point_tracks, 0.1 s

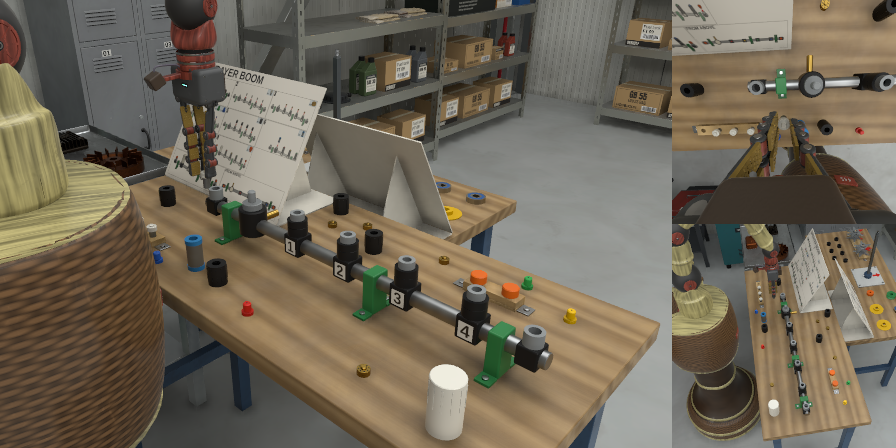R -239 -107 1117, -1 90 43, 72 31 -63, 17. Base. Camera 558, 0 -90 -43
0: (198.4, 99.0, 1.065)
1: (198.1, 161.6, 1.129)
2: (210.0, 166.7, 1.105)
base: (0.000, 0.000, 0.000)

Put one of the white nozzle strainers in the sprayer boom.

0: (223.8, 96.3, 1.038)
1: (225.7, 162.0, 1.096)
2: (232.6, 164.7, 1.083)
